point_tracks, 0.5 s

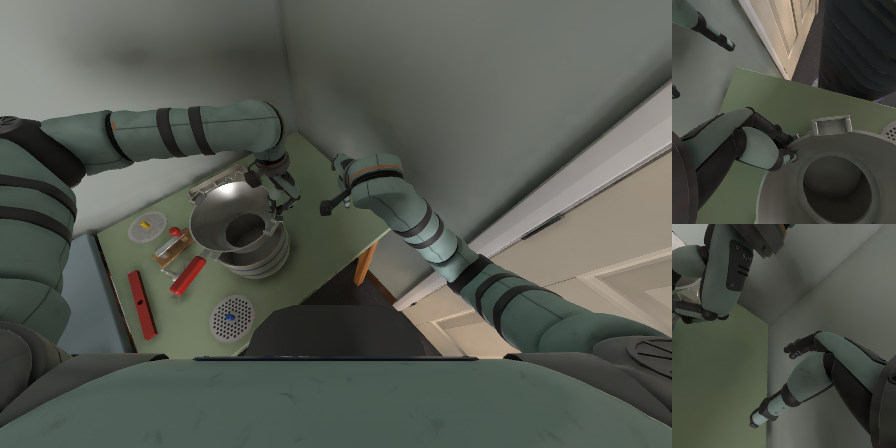R 12 -90 518, -6 31 95, -26 -92 29, 81, tips 13 -10 103, 18 89 104, 3 90 105. L -143 -33 526, -56 59 59, -79 -17 -59, 0, tips 13 -34 104, 21 -41 105, 5 -42 105. Base. Camera 641, 0 -49 -87
0: (345.6, 152.4, 0.405)
1: (346.2, 203.6, 0.504)
2: (334.8, 165.6, 0.533)
3: (0.013, -0.010, 0.103)
4: (0.018, 0.089, 0.104)
5: (0.003, 0.090, 0.105)
10: (297.8, 172.1, 0.456)
11: (270.2, 208.1, 0.520)
12: (278.3, 209.9, 0.532)
13: (0.013, -0.034, 0.104)
14: (0.021, -0.041, 0.105)
15: (0.005, -0.042, 0.105)
base: (0.000, 0.000, 0.000)

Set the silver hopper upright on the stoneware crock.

0: (345.5, 152.4, 0.404)
1: (346.2, 203.6, 0.504)
2: (334.7, 165.6, 0.533)
10: (300.0, 180.2, 0.470)
11: (272.6, 213.8, 0.535)
12: (280.5, 215.3, 0.546)
13: (0.023, -0.079, 0.064)
14: (0.009, -0.014, 0.086)
15: (0.002, -0.018, 0.086)
